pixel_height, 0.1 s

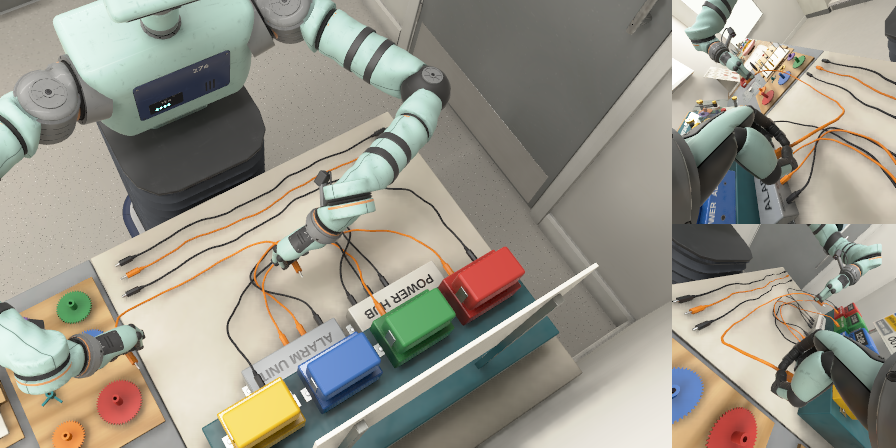R -262 1153 277, 0 100 -1, 85 0 53, 0, tips 14 32 90, 16 44 92, 6 38 53. L 9 1152 446, 0 100 0, 85 0 53, 0, tips 14 -31 90, 16 -43 92, 5 -38 53. Base. Camera 1290, 7 91 41, 100 -8 0

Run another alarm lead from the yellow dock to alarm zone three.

R139348137502503501500t504521485i505480482m500500500 L281267137502498501500t504479486i505520482m500501501 B500500500
